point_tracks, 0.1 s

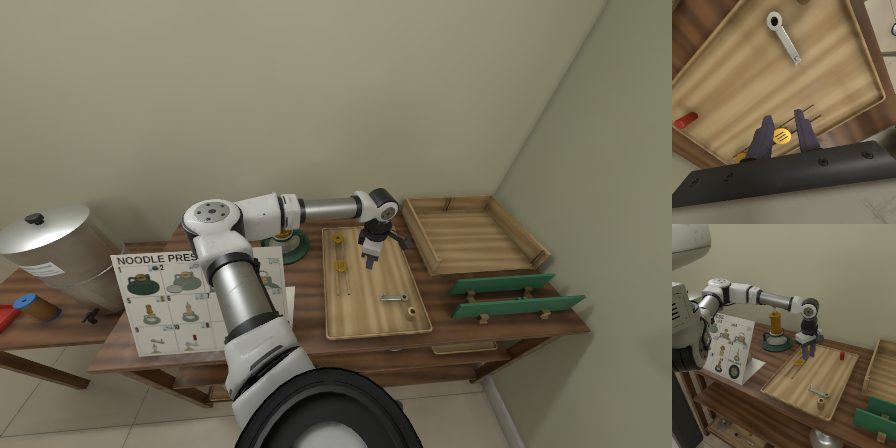R 110 115 704, -1 73 69, -35 64 -68, 29. Base. Camera 703, 0 -73 -69
0: (374.9, 233.2, 0.621)
1: (371.8, 253.9, 0.721)
2: (368.0, 265.8, 0.687)
base: (0.000, 0.000, 0.000)

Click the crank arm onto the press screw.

0: (389.9, 247.5, 0.625)
1: (383.5, 266.0, 0.725)
2: (383.0, 279.0, 0.689)
